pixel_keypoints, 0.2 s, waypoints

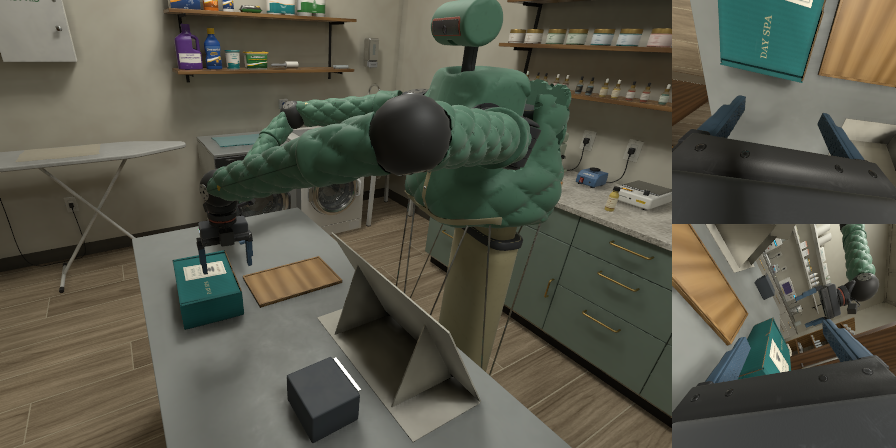R -325 11 1260, 42 41 -81, -13 -86 -50, 100. L -277 103 972, -4 90 44, 91 -15 39, 100. Base. Camera 715, 3 -90 -44

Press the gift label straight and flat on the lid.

R395483499 L390497479418554481369569480 B500500499
